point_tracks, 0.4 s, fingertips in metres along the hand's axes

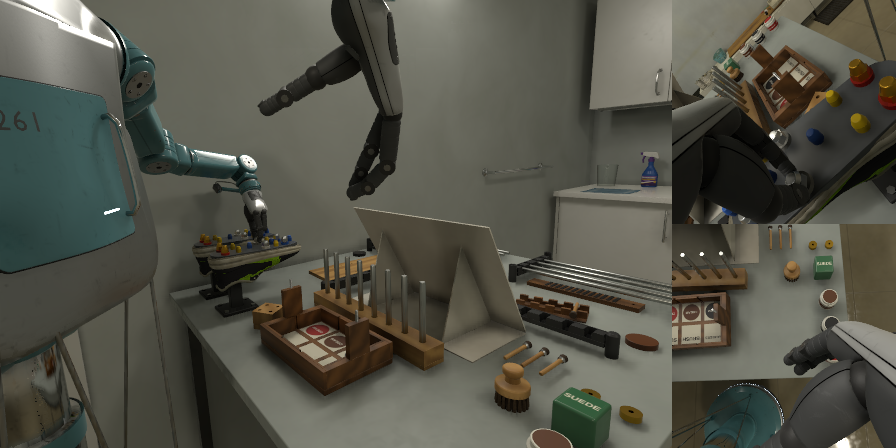R -20 -79 385, -65 62 44, 74 63 22, 96, tips 15 -12 123, 21 106 124, 4 106 125. L -227 39 1105, 5 98 19, -58 -13 81, 3, tips 16 -34 124, 16 -59 125, 7 -45 63. Base. Camera 416, -4 -98 -18
0: (401.6, 48.0, 0.333)
1: (270.1, 104.6, 0.373)
2: (356.7, 182.5, 0.398)
3 thumb: (0.015, -0.012, 0.123)
4 index: (0.021, 0.106, 0.124)
5 middle: (0.004, 0.106, 0.125)
10: (253.0, 195.4, 1.083)
11: (255.0, 235.9, 1.114)
12: (258.2, 237.1, 1.096)
13 thumb: (0.016, -0.034, 0.124)
14 index: (0.016, -0.059, 0.125)
15 middle: (0.007, -0.045, 0.063)
base: (0.000, 0.000, 0.000)

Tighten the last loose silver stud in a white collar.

0: (402.3, 48.3, 0.333)
1: (270.8, 104.8, 0.373)
2: (357.2, 182.6, 0.399)
10: (253.2, 194.7, 1.083)
11: (256.0, 235.0, 1.117)
12: (257.4, 236.7, 1.093)
13 thumb: (0.016, -0.031, 0.124)
14 index: (0.016, -0.061, 0.125)
15 middle: (0.007, -0.045, 0.062)
